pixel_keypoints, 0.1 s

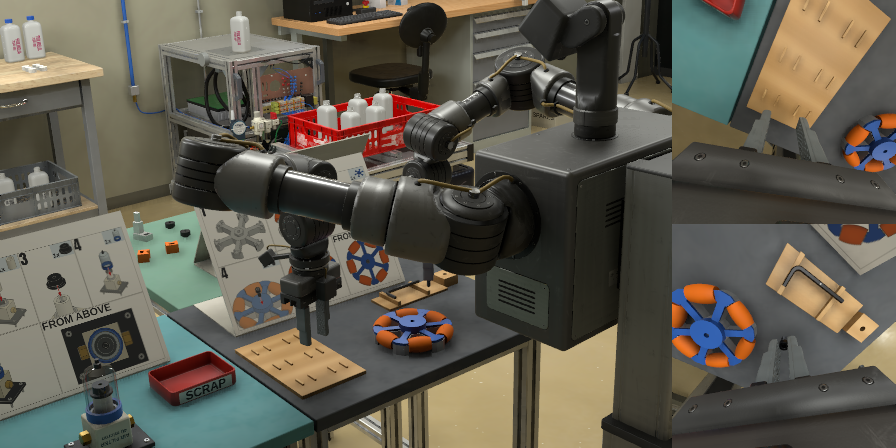R 187 98 1959, 5 94 35, 13 -35 93, 12. L -38 192 1709, 5 94 34, 63 -29 72, 37. Base. Camera 1697, -5 -94 -34

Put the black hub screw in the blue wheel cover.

R582504471581593472584585470 L474568500
